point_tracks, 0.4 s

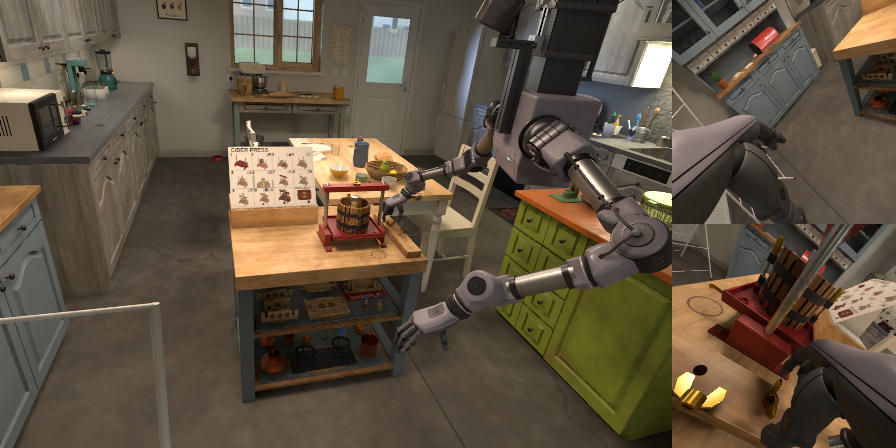R 281 -23 2043, -11 90 42, -98 -2 -21, 43, tips 15 7 124, 24 86 126, 5 44 74, -11 40 66, -27 38 60. L 220 305 1024, -7 90 43, 99 10 -4, 96, tips 15 12 123, 26 -105 124, 5 -106 125, -16 -106 122, -40 -102 103. Base. Camera 1653, 7 -90 -43
0: (394.2, 196.6, 1.992)
1: (396.0, 218.6, 2.050)
2: (384.3, 218.4, 2.036)
3: (0.015, 0.007, 0.124)
4: (0.024, 0.086, 0.126)
5: (0.005, 0.044, 0.074)
6: (-0.011, 0.040, 0.066)
7: (-0.027, 0.038, 0.060)
10: (429.6, 304.6, 0.972)
11: (444.2, 345.3, 1.021)
12: (398.5, 340.1, 1.026)
13: (0.015, 0.012, 0.123)
14: (0.026, -0.105, 0.124)
15: (0.005, -0.106, 0.125)
16: (-0.016, -0.106, 0.122)
17: (-0.040, -0.102, 0.103)
base: (0.000, 0.000, 0.000)

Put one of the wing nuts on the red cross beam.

0: (394.1, 197.4, 1.995)
1: (395.4, 219.3, 2.051)
2: (384.8, 219.1, 2.039)
3: (0.015, 0.012, 0.124)
4: (0.024, 0.083, 0.126)
5: (0.005, 0.043, 0.074)
6: (-0.011, 0.039, 0.066)
7: (-0.027, 0.037, 0.059)
10: (429.6, 304.7, 0.972)
11: (444.2, 345.4, 1.021)
12: (398.6, 340.2, 1.026)
